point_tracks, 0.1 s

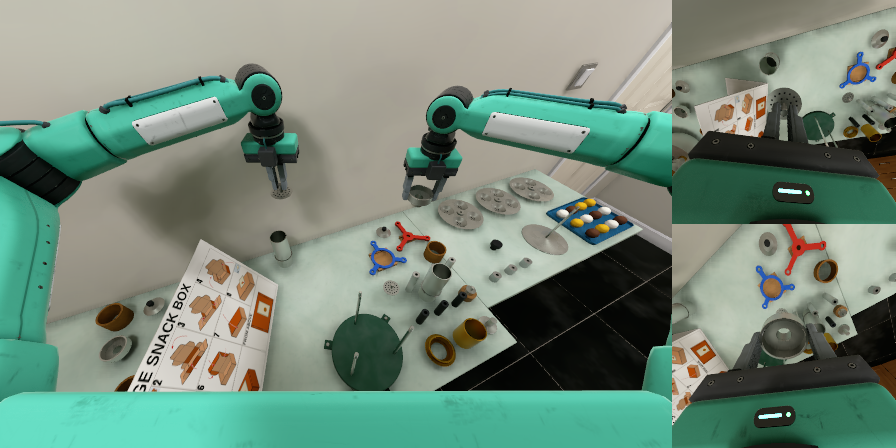R 218 -76 583, 0 68 73, 100 2 -1, 64. L -140 -100 558, 0 68 73, 100 2 -1, 11. Base. Head 0 47. Camera 720, -1 -68 -73
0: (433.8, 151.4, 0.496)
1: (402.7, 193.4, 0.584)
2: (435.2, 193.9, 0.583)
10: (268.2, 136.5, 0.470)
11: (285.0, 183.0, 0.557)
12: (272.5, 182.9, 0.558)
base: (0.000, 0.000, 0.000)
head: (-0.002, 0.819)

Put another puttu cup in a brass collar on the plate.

0: (431.7, 150.8, 0.493)
1: (402.9, 193.2, 0.581)
2: (431.7, 193.5, 0.580)
10: (265.3, 136.7, 0.469)
11: (280.6, 183.2, 0.557)
12: (272.6, 183.1, 0.557)
base: (-0.014, 0.040, 0.054)
